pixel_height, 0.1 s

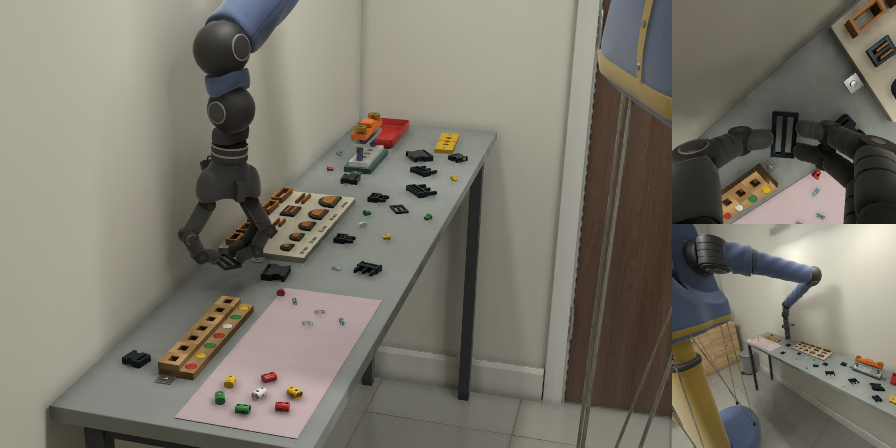R -179 678 1636, -6 100 2, 86 4 51, 24, tips 0 -24 159, 15 23 160, -15 23 159. Base. Camera 722, 0 35 94, 100 -1 0

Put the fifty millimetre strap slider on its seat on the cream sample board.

R227258046500500500486t500505497i500495498m500496498 B500500500
